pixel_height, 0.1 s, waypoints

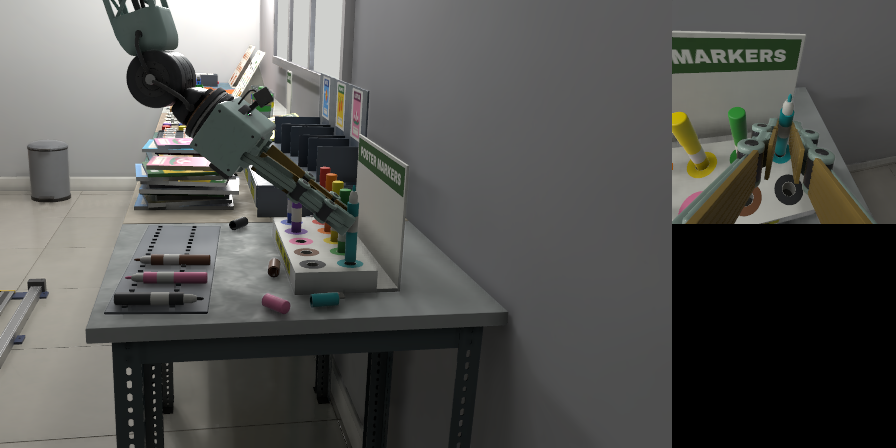R 17 276 1023, 81 57 -9, -12 0 -99, 16. Base. Camera 388, 1 27 96, 100 -4 0

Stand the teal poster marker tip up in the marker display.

R337220104500500502484 B500500500
